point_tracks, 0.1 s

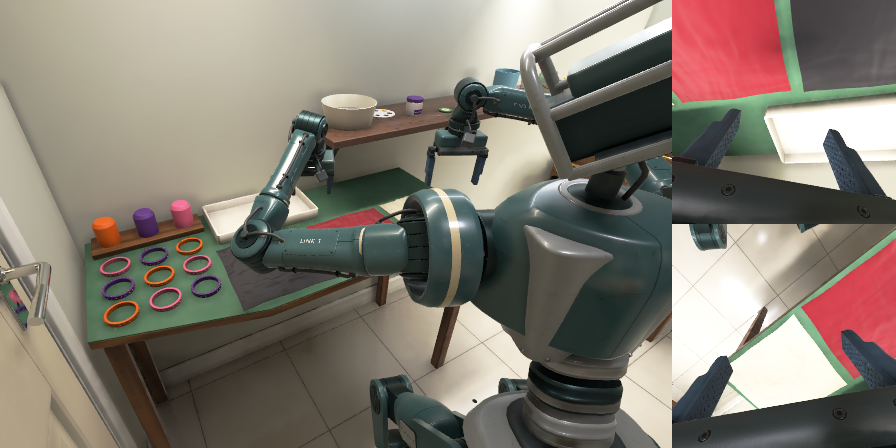R 290 -112 924, -2 84 55, -100 3 -8, 110. L -67 -93 989, -5 60 80, -99 4 -10, 84. Base. Camera 1374, 2 -83 -55
0: (460.8, 132.0, 0.858)
1: (475.8, 178.1, 0.929)
2: (425.5, 178.9, 0.919)
10: (310.1, 155.1, 0.893)
11: (290.7, 189.1, 0.984)
12: (329.5, 187.7, 0.994)
base: (0.000, 0.000, 0.000)

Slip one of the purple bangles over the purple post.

0: (460.8, 132.0, 0.857)
1: (475.8, 178.1, 0.929)
2: (425.4, 178.9, 0.918)
10: (309.9, 155.1, 0.892)
11: (290.6, 189.1, 0.983)
12: (329.4, 187.7, 0.994)
base: (0.027, 0.035, 0.074)
